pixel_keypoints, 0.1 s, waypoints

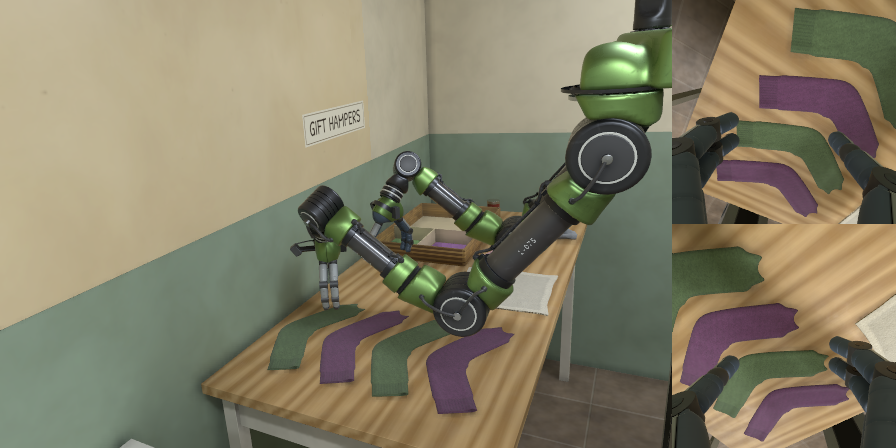R 149 73 1476, 8 95 29, 86 -21 46, 90, tips 0 -54 146, 12 53 147, -12 53 147. L -9 160 1244, 8 95 29, 5 -30 95, 90, tips 0 54 146, 12 -53 147, -12 -53 147. Base. Camera 1500, -8 -95 -29

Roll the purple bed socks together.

R550490503538558507566545502t500508500i500491500m500491500 L492545504498603499495631509t500492500i500508500m500508500 B501500500
